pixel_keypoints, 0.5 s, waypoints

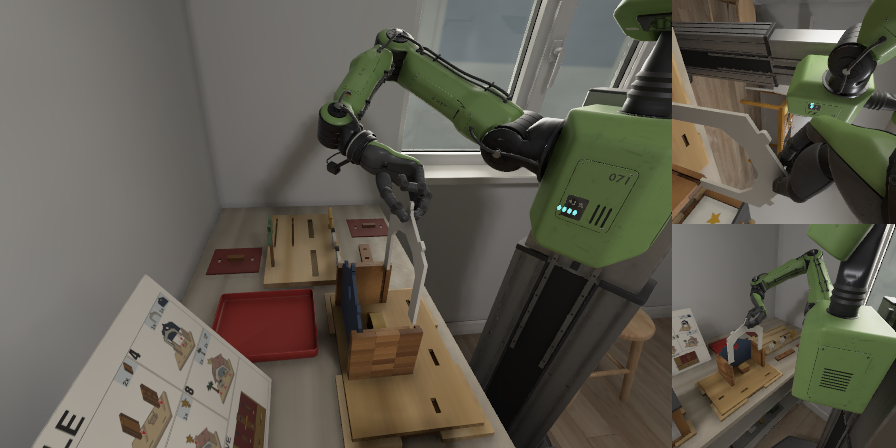R 125 -16 514, 13 87 -47, 98 -5 19, 2, tips 15 38 124, 24 55 125, 6 55 126, -10 41 59. Base. Camera 536, 4 -87 -50

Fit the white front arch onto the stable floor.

R556410506566490507575490505t501507498i499497499m500496498r500500501 B500500500
